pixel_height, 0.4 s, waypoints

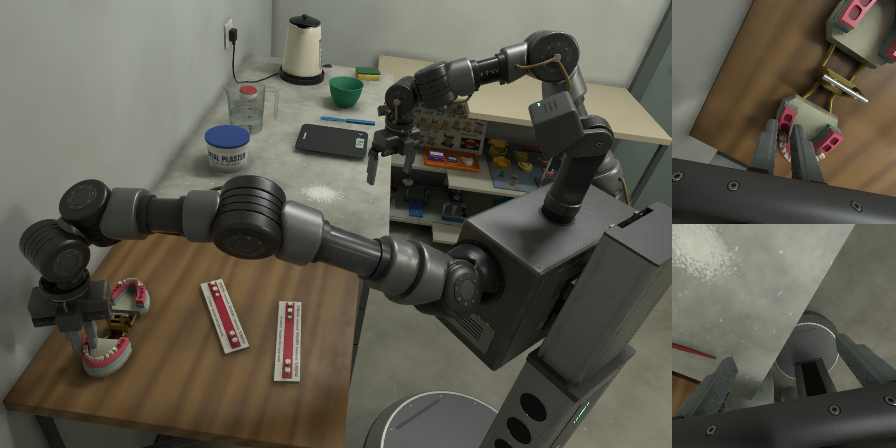R 201 654 1061, 0 100 0, 82 0 58, 110. L -361 725 548, 0 100 0, 97 0 26, 16. Base. Camera 774, 6 61 79, 99 -10 0

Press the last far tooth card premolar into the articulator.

R389172121 L085336057501499499500 B500500499
